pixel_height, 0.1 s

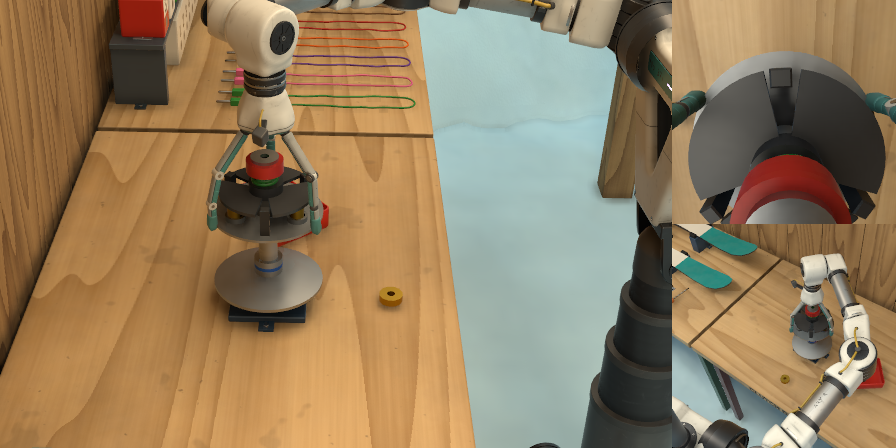R -86 911 1427, 1 100 0, -85 1 53, 162, tips 0 -86 200, 74 46 200, -76 47 199. Camera 1082, 1 55 84, 100 -2 0

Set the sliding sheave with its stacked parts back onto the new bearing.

R268223146500500500485t500543504i440467501m563467501
